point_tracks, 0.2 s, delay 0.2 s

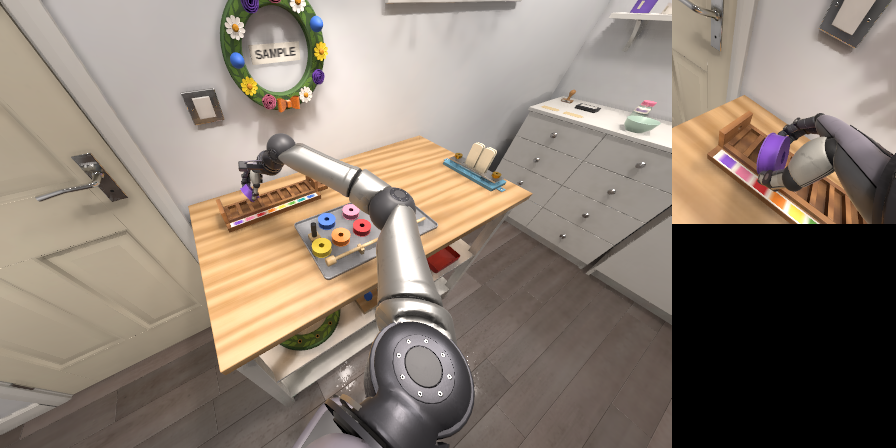R -254 -97 664, -36 78 51, -56 -61 55, 50, tips 12 9 105, 20 71 106, 5 71 105, -8 36 47. Base. Head -50 45. Camera 517, 0 -70 -71
0: (256.4, 151.8, 0.603)
1: (253.4, 196.6, 0.645)
2: (245.1, 184.0, 0.683)
3: (0.012, 0.009, 0.105)
4: (0.020, 0.071, 0.106)
5: (0.005, 0.071, 0.105)
6: (-0.008, 0.036, 0.047)
base: (0.000, 0.000, 0.000)
head: (-0.881, 0.792)

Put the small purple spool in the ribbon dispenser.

0: (241.5, 163.8, 0.646)
1: (229.5, 202.9, 0.673)
2: (225.3, 193.0, 0.705)
3: (0.012, 0.026, 0.103)
4: (0.019, 0.063, 0.106)
5: (0.005, 0.061, 0.104)
6: (-0.008, 0.036, 0.046)
